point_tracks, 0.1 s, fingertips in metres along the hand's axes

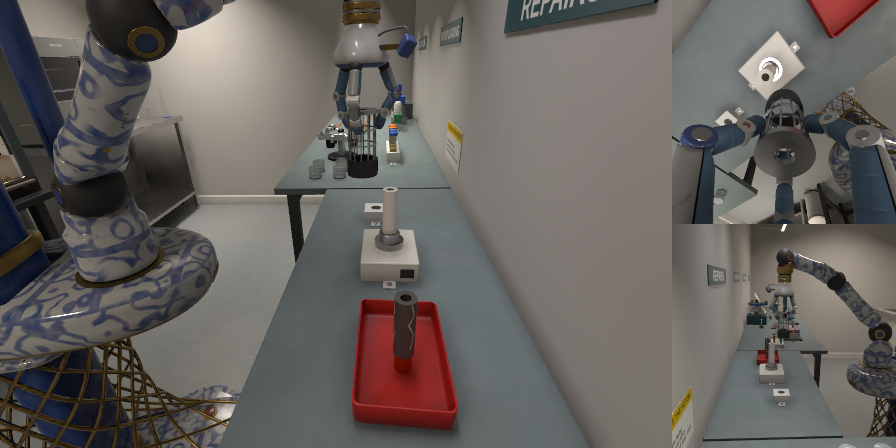R 46 -177 584, 5 90 44, -98 14 -18, 43, tips 0 -29 145, 26 15 146, -25 15 146. Camera 388, -5 -90 -44
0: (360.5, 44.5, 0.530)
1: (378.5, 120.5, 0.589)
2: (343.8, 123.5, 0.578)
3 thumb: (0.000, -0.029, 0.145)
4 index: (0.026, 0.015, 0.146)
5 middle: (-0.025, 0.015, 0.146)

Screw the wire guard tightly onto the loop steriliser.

0: (380.7, 44.1, 0.528)
1: (392.9, 120.8, 0.586)
2: (366.9, 123.4, 0.575)
3 thumb: (0.000, -0.005, 0.134)
4 index: (-0.005, -0.002, 0.128)
5 middle: (0.005, -0.003, 0.128)
